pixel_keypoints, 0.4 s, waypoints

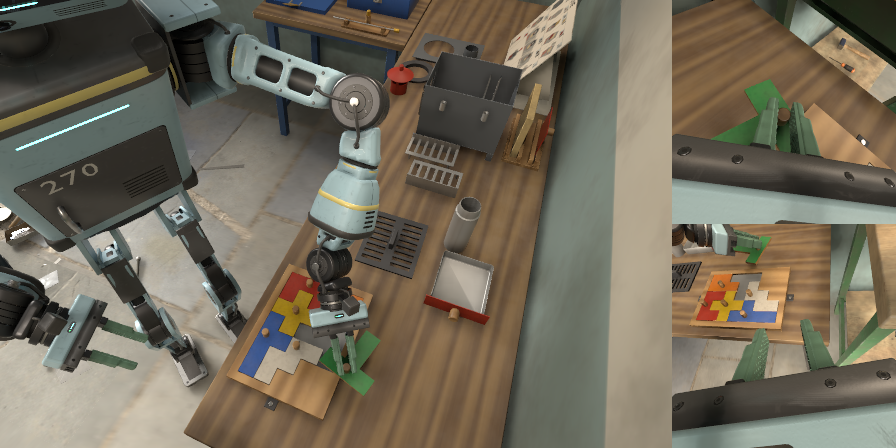R -350 220 738, 80 43 41, -13 80 -59, 37. L 21 282 838, 16 99 -1, -98 16 -11, 14. Base. Camera 940, 0 -59 -80

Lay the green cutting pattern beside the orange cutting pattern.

R226653501 L485622503504707509513700511 B500500500
